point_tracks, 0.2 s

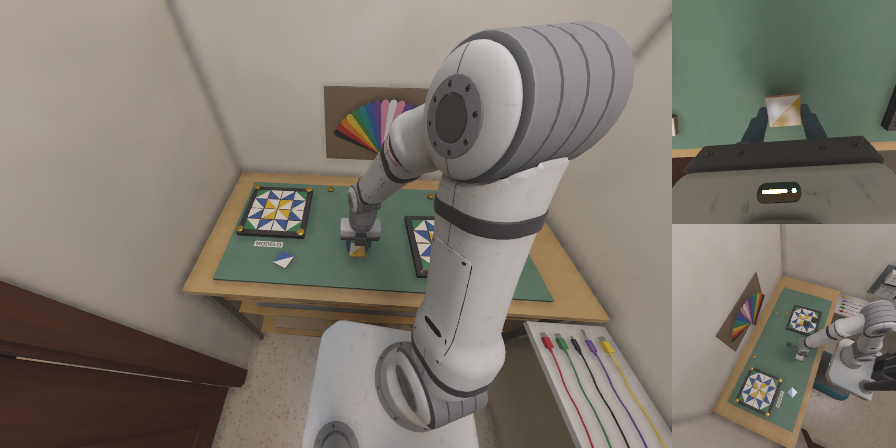R 68 75 713, 0 62 78, 100 3 -2, 47. Base. Camera 672, 0 -62 -78
0: (360.0, 223.3, 0.619)
1: (346.0, 246.3, 0.714)
2: (367.0, 247.0, 0.712)
base: (0.000, 0.000, 0.000)

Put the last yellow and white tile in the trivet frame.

0: (379.2, 220.8, 0.616)
1: (364.3, 244.4, 0.710)
2: (382.3, 244.9, 0.709)
